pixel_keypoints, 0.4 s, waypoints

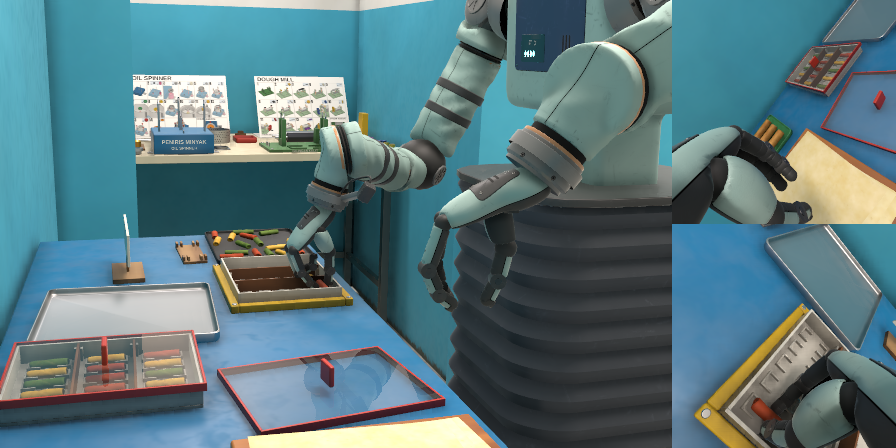R -24 87 1180, 30 91 29, -93 35 -15, 2, tips 12 28 104, 13 48 105, 6 36 61. L 114 60 675, -2 98 22, 100 0 10, 22, tips 13 -22 105, 17 -56 106, 3 -57 105. Base. Camera 1166, 2 -98 -22

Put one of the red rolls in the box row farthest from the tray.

R459482500489588500479593501t500499500i500499500m500500500 L638397500656602500605603499t500500500i500500500m500500500 B500500500
